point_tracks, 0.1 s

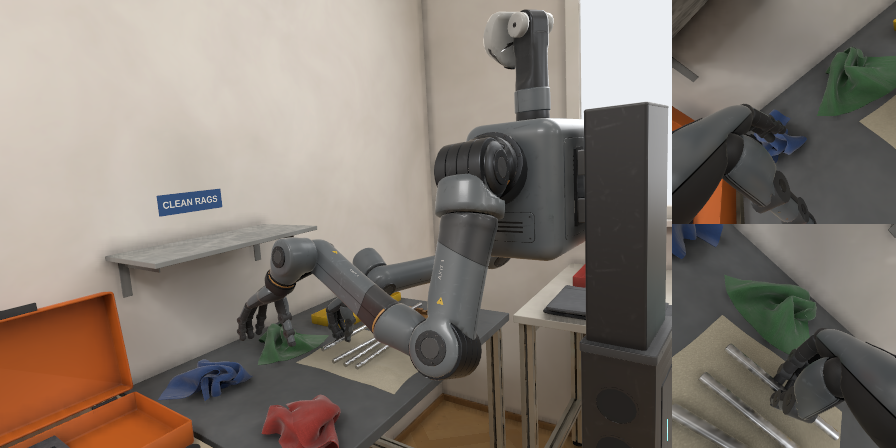R 21 304 1238, 14 99 9, -78 5 62, 6, tips 17 35 124, 24 57 125, 6 57 124, -13 55 121. L -143 250 1022, 8 99 14, 78 3 -63, 96, tips 17 13 122, 29 -106 123, 6 -107 125, -18 -107 121. Base. Camera 502, -8 -99 -13
0: (336.7, 292.1, 1.227)
1: (346.6, 335.6, 1.230)
2: (339.2, 334.6, 1.246)
3: (0.017, 0.035, 0.124)
4: (0.024, 0.057, 0.125)
5: (0.006, 0.057, 0.124)
6: (-0.013, 0.055, 0.121)
10: (265.9, 282.6, 1.005)
11: (289.7, 339.5, 0.985)
12: (253.9, 330.1, 1.058)
13: (0.017, 0.013, 0.122)
14: (0.029, -0.106, 0.123)
15: (0.006, -0.107, 0.125)
16: (-0.018, -0.107, 0.121)
base: (0.000, 0.000, 0.000)

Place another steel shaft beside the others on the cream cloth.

0: (337.5, 295.7, 1.228)
1: (346.4, 339.1, 1.233)
2: (340.6, 338.3, 1.245)
3: (0.021, 0.065, 0.110)
4: (0.023, 0.041, 0.118)
5: (0.006, 0.050, 0.121)
6: (-0.013, 0.051, 0.119)
10: (266.0, 282.5, 1.005)
11: (289.9, 339.3, 0.985)
12: (254.1, 330.0, 1.058)
